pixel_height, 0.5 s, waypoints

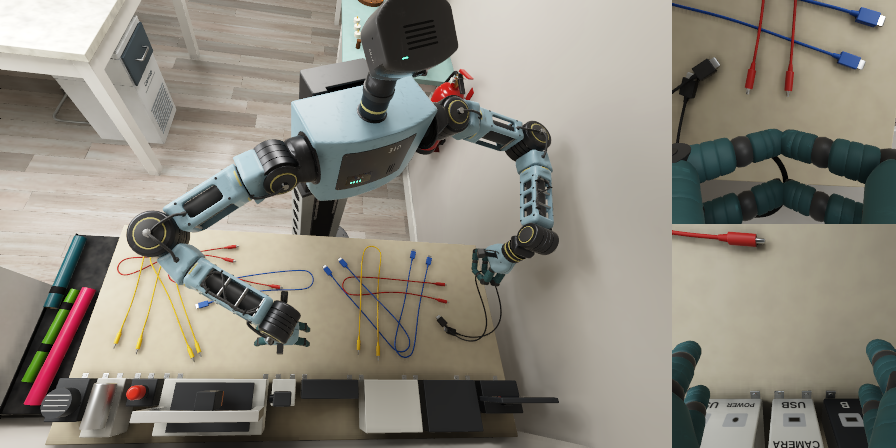R -30 883 109, 0 100 0, 100 0 0, 112, tips 19 -66 131, 19 66 131, -19 66 131, -19 -66 131. L 544 840 301, -19 98 -7, 0 7 100, 0, tips 19 3 110, 19 -6 111, -19 -5 109, -19 5 109. Base. Camera 984, 11 88 46, 99 -13 0

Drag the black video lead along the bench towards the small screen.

R282335101t500500500i500500500m500500500r500500500 L456254052508500501500t500490492i500515488m500513489r500488490 B500500500
